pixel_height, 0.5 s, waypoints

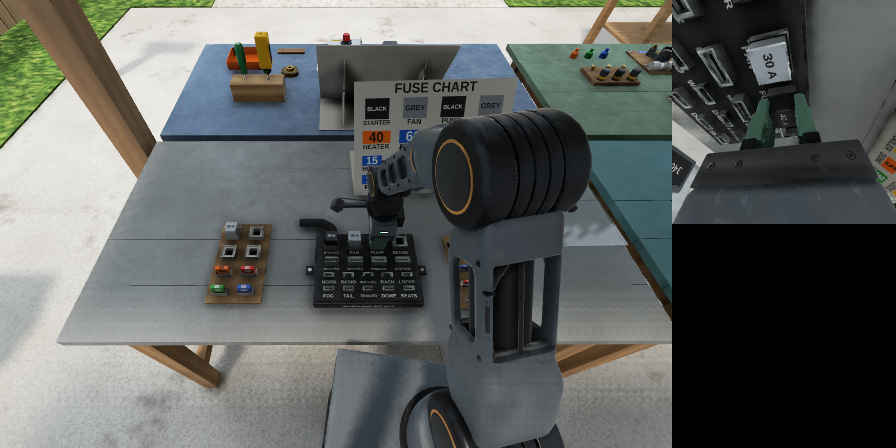R 100 637 433, -1 100 1, 0 -1 100, 27. Base. Head 8 54. Camera 703, 0 81 59, 100 0 0

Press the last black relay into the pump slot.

R377236060499500500473 B500500500 E500500
